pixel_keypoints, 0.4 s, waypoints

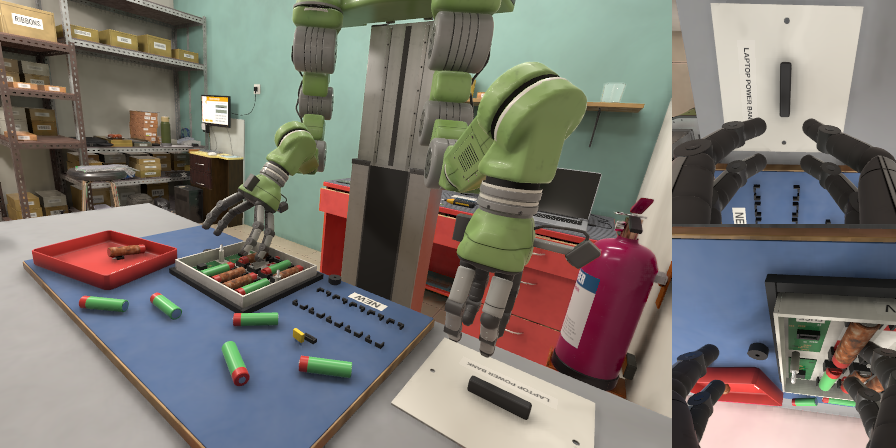R -220 32 725, -51 84 -17, 77 37 -52, 122, tips 18 -65 147, 18 73 145, -18 65 147, -18 -65 146. L 172 128 419, -9 95 29, -61 18 -77, 31, tips 19 24 147, 18 -24 147, -18 -24 146, -18 24 146. Base. Camera 314, 9 -96 -28

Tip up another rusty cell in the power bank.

R426449501378502495413537511t500500500i500451503m500500500r500499500 L660515501632667501644641501t500500500i500500500m500500500r500500500
